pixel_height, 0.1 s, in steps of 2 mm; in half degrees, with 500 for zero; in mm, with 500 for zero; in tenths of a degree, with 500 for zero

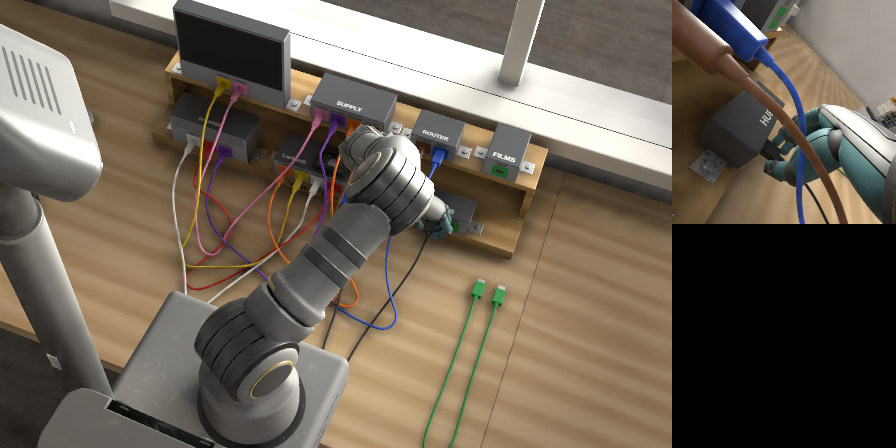R 209 1328 891, 10 99 4, 91 -7 -41, 18, tips 13 25 104, 20 56 105, 6 54 105. Base. Camera 2160, 3 83 56, 100 -4 0

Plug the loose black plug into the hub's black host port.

R427227416500500500506t500496501i500500500m500504500 B500500500
